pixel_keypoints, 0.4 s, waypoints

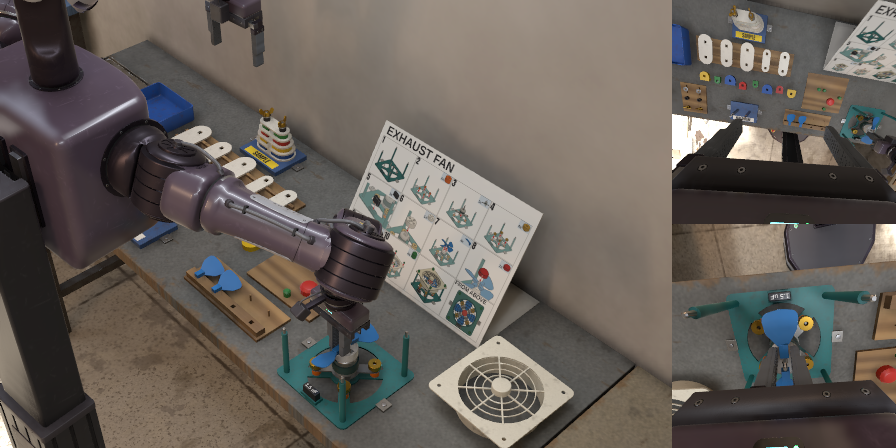R 7 225 1821, 0 76 66, -67 -49 56, 17. L -193 -342 1911, 1 76 65, 73 44 -52, 110. Base. Camera 1452, -1 -76 -65

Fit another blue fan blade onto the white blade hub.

R503608499510686497494665500 L396155500 B500500500
